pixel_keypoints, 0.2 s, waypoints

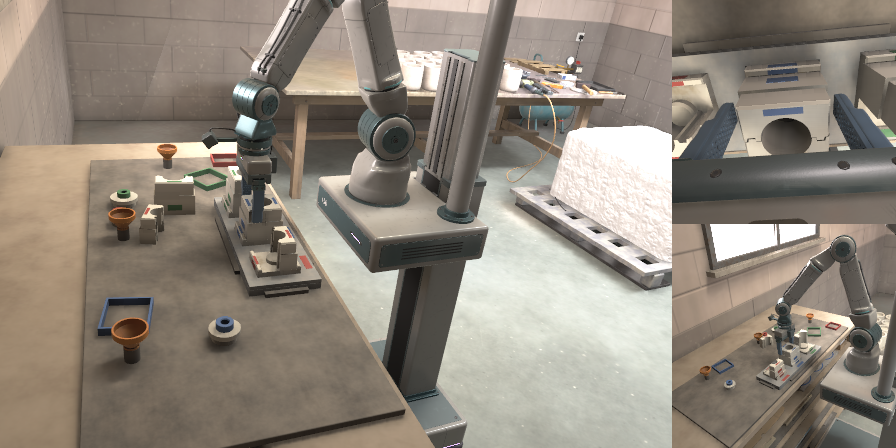R -174 -37 1161, -10 89 45, -34 -46 82, 88. Base. Camera 614, 10 -89 -45

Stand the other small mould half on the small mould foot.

R418383495 B500500500
